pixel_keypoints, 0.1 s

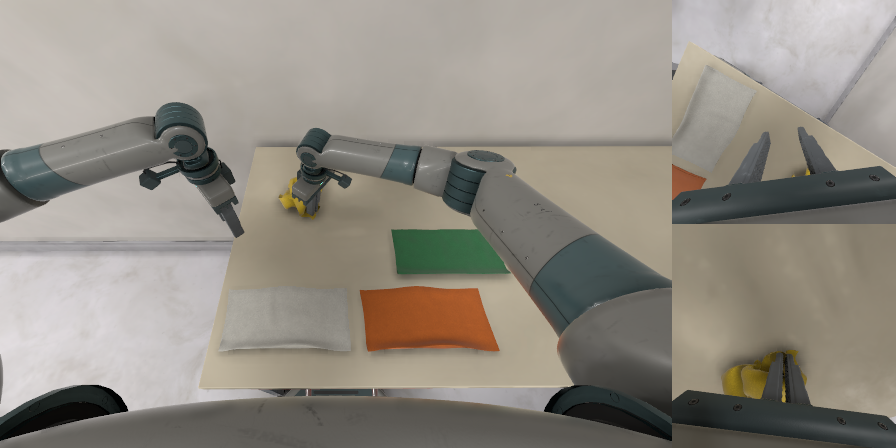R -73 -44 852, -10 49 87, -56 69 -46, 6. L -248 -2 662, 0 57 82, -65 -63 43, 51. Base. Head 0 55. Camera 1489, 0 -57 -82

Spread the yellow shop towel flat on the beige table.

R477440495479470498472481493 L376447500388483501403510500 B500500500
